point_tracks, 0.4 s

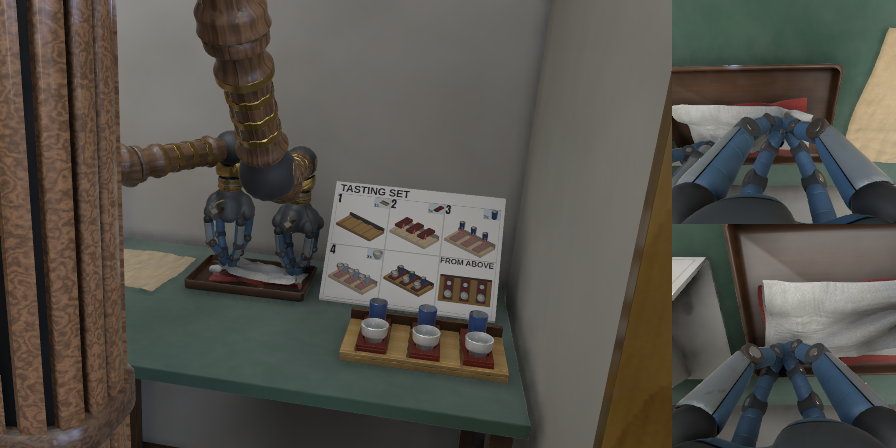R -106 116 1665, -7 96 28, -57 -27 77, 0, tips 0 -8 179, 11 0 180, 0 7 181, -11 0 180. L -272 85 1611, -7 96 28, -81 11 -57, 3, tips 0 12 181, 14 0 181, 1 -11 181, -13 1 181. Base. Camera 617, 6 -96 -28
0: (297.0, 223.3, 1.631)
1: (296.7, 268.3, 1.657)
2: (292.7, 265.8, 1.673)
3: (0.000, -0.008, 0.179)
4: (0.011, 0.000, 0.180)
5: (0.000, 0.007, 0.181)
6: (-0.011, 0.000, 0.180)
10: (228.8, 211.1, 1.577)
11: (223.8, 257.2, 1.604)
12: (231.9, 255.9, 1.617)
13: (0.000, 0.012, 0.181)
14: (0.014, 0.000, 0.181)
15: (0.001, -0.011, 0.181)
16: (-0.013, 0.001, 0.181)
base: (0.000, 0.000, 0.000)

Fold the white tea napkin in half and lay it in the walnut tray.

0: (296.9, 224.1, 1.631)
1: (296.6, 269.0, 1.657)
2: (292.7, 266.6, 1.673)
3: (0.000, 0.022, 0.158)
4: (-0.032, 0.000, 0.146)
5: (0.000, -0.036, 0.147)
6: (0.032, 0.000, 0.146)
10: (229.5, 204.5, 1.578)
11: (225.5, 250.6, 1.607)
12: (232.7, 249.5, 1.618)
13: (0.000, -0.021, 0.158)
14: (-0.031, 0.000, 0.146)
15: (0.000, 0.034, 0.145)
16: (0.032, 0.000, 0.145)
